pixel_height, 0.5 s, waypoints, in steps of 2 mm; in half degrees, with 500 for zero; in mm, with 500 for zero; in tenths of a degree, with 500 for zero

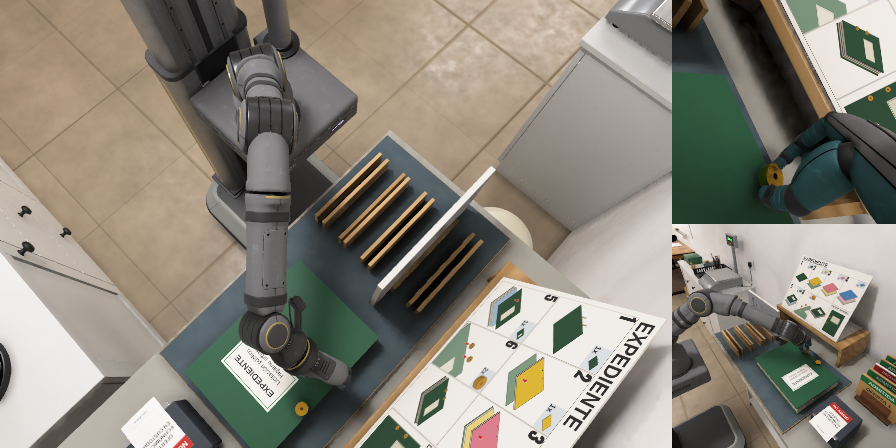R -5 920 -7, 2 98 -19, 90 -10 -43, 11, tips 11 21 104, 13 51 106, 6 38 54. Base. Camera 1833, 0 95 30, 100 0 0

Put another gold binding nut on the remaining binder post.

R332376457502503500504t500496500i500503500m500499501 B500500500
